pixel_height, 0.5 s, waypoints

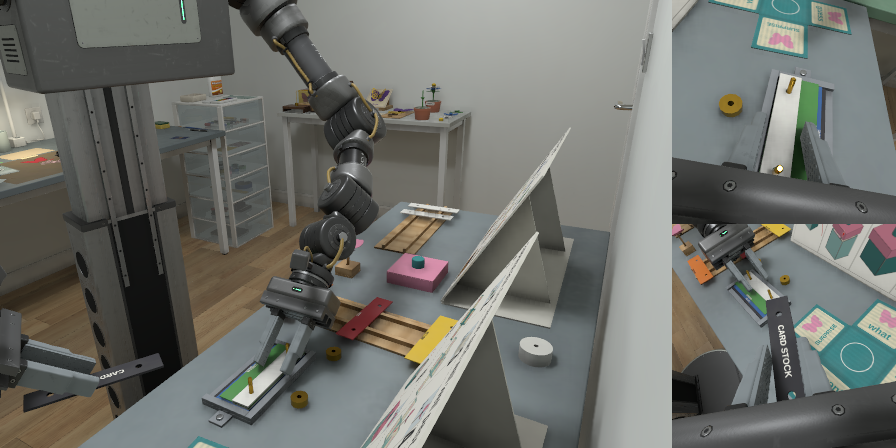R -286 344 446, 68 62 39, 50 0 -87, 27. L -104 454 612, -38 62 -69, -87 0 49, 37. Base. Camera 487, -1 37 93, 100 3 0

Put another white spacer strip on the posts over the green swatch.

R082374144500500500495 L277337071501500500519 B500500500
